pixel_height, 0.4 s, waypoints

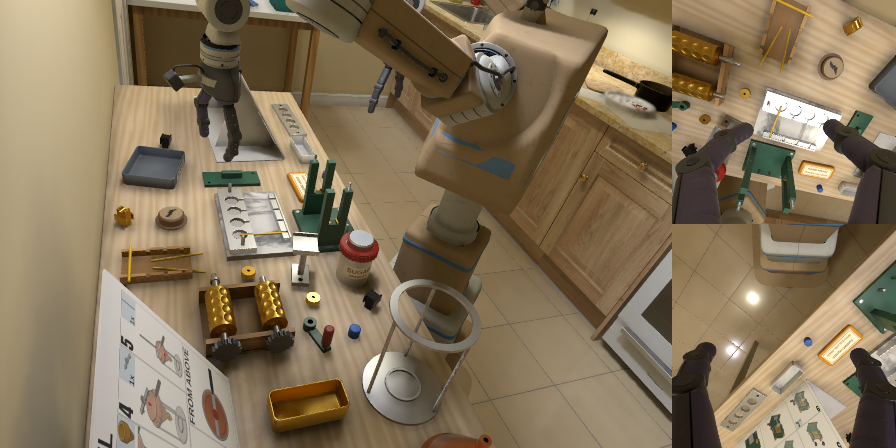R 203 426 1118, 0 100 0, -53 0 -85, 126, tips 0 -74 146, 0 74 147. L -139 410 738, -1 100 5, -64 -5 76, 67, tips 0 46 146, 0 -38 147. Base. Camera 671, 11 59 80, 98 -18 0

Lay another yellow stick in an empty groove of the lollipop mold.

R384099245500500500500 L158168219503451507467t500484500i500520500 B500500500
